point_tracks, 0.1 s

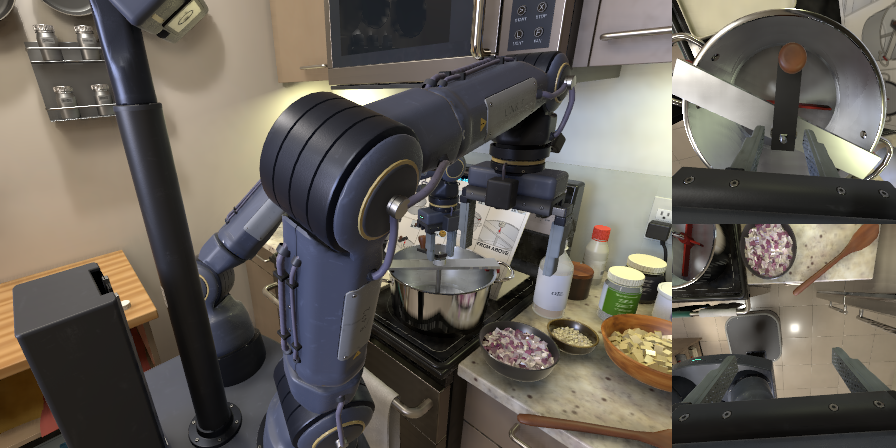R 241 39 516, 5 93 37, 65 25 -71, 110. L 260 73 902, 5 92 38, 95 -17 27, 44. Base. Camera 585, -5 -93 -37
0: (515.4, 167.7, 0.472)
1: (462.7, 237.6, 0.563)
2: (553.4, 265.7, 0.470)
10: (442.0, 207.0, 0.857)
11: (450.4, 249.9, 0.910)
12: (427.9, 254.7, 0.893)
base: (0.000, 0.000, 0.000)

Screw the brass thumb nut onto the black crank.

0: (515.3, 167.6, 0.471)
1: (462.6, 237.6, 0.562)
2: (553.4, 265.7, 0.470)
10: (441.9, 204.1, 0.854)
11: (450.4, 247.4, 0.908)
12: (427.9, 252.2, 0.890)
